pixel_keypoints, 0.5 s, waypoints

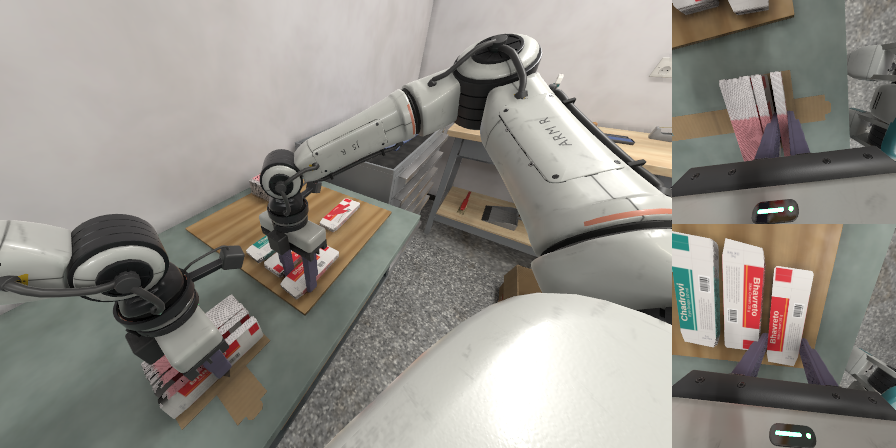R -82 122 511, 0 77 64, 81 37 -46, 58. L -194 227 367, 0 77 64, 78 40 -48, 14. Base. Camera 1314, 0 -77 -64

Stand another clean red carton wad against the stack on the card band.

R457521500453567497475590503 L353659499392725489376693509 B500500500
